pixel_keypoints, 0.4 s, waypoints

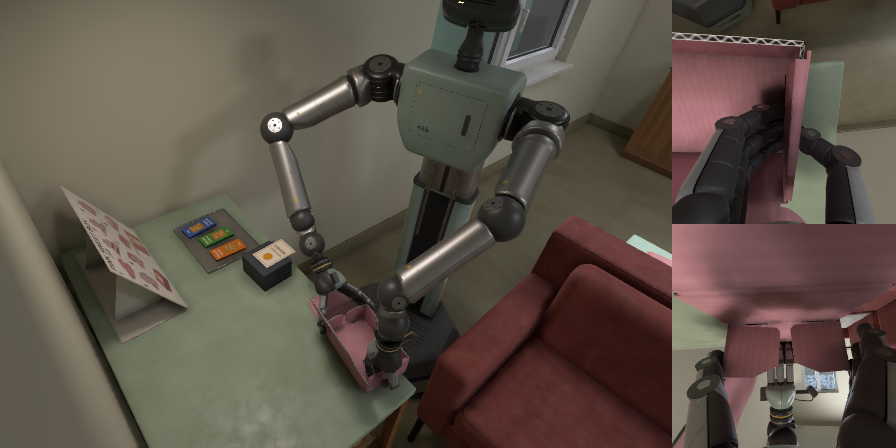R 27 270 1222, 42 90 -12, 82 -32 47, 126, tips 0 -79 143, 23 85 141, 0 84 142, -23 83 143. L 118 401 1109, -4 77 64, 49 57 -66, 3, tips 0 16 143, 23 -6 144, 0 -5 145, -23 -5 145. Base. Camera 1824, 7 -75 -65

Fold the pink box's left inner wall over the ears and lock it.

R491581500487654500528622500t500504503i500500500m500500500r500498501 L549689498545730503541724498t500475488i500511496m500513494r500510496 B500500500
